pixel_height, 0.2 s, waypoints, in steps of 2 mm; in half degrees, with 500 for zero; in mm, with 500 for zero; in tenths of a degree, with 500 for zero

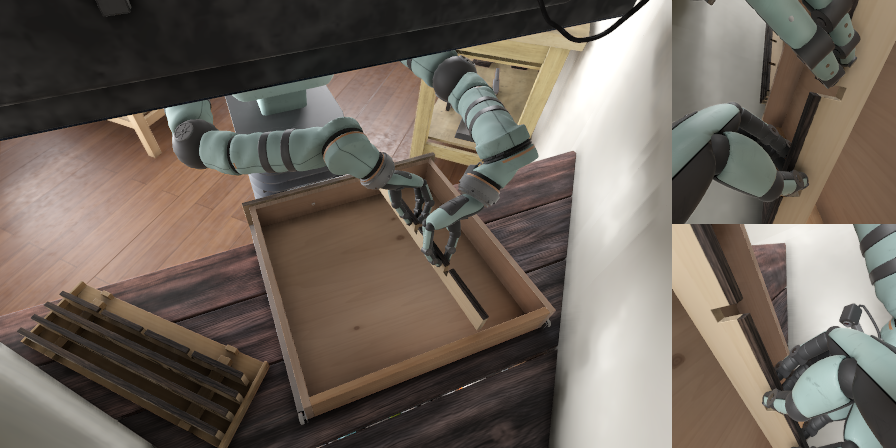R 128 514 446, 23 90 -38, 93 -9 37, 4, tips 13 31 104, 19 47 104, 3 48 105. L 161 518 358, 1 89 -45, 95 12 28, 8, tips 13 -26 105, 18 -46 106, 4 -46 105. Base. Camera 1452, -3 76 65, 100 3 0

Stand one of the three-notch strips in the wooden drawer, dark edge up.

R412217469500500500496t502519492i498488495m501494497 L438256467500500500497t500499500i500500499m500505500 B500500500
